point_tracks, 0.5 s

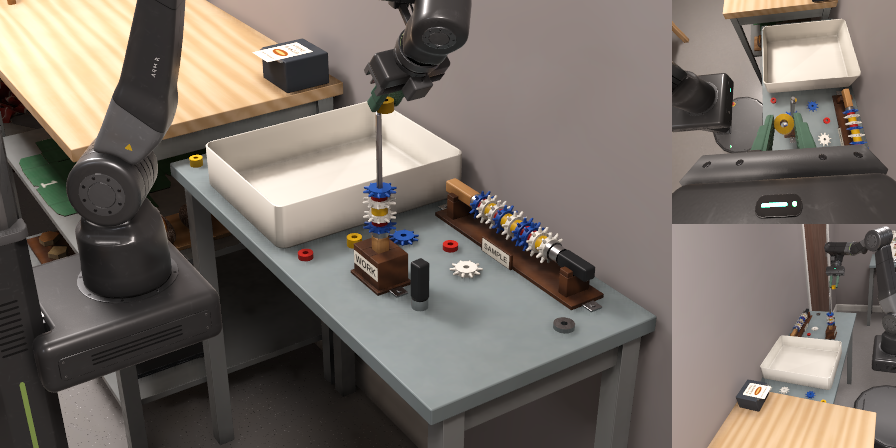R 75 -189 1624, -30 39 87, 87 -27 42, 27. Base. Camera 979, -4 -87 -49
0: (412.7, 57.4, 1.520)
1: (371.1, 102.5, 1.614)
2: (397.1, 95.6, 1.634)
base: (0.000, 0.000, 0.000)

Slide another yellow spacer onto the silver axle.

0: (405.3, 49.6, 1.566)
1: (367.9, 93.2, 1.663)
2: (387.9, 88.0, 1.678)
